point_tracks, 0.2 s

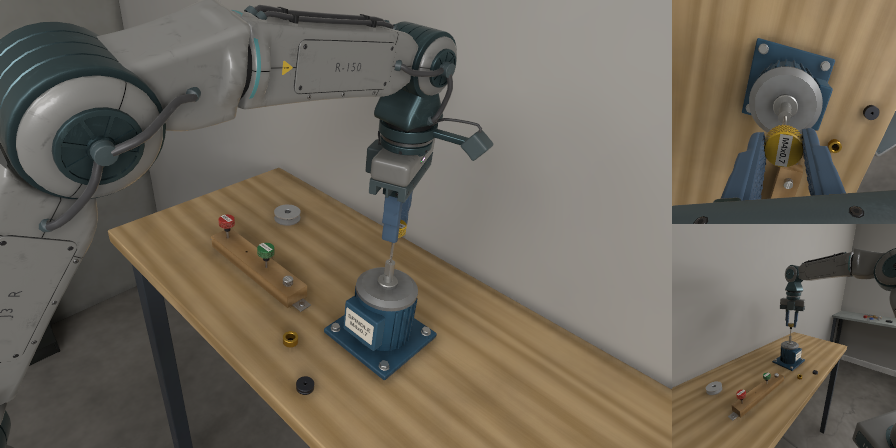R 81 2 664, -4 82 57, -43 50 -75, 28. Base. Camera 1437, 5 -83 -55
0: (404.7, 144.2, 0.597)
1: (400.2, 216.0, 0.682)
2: (388.3, 233.5, 0.646)
base: (0.000, 0.000, 0.000)

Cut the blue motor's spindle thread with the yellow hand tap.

0: (404.0, 143.9, 0.595)
1: (392.3, 220.3, 0.671)
2: (394.9, 228.7, 0.655)
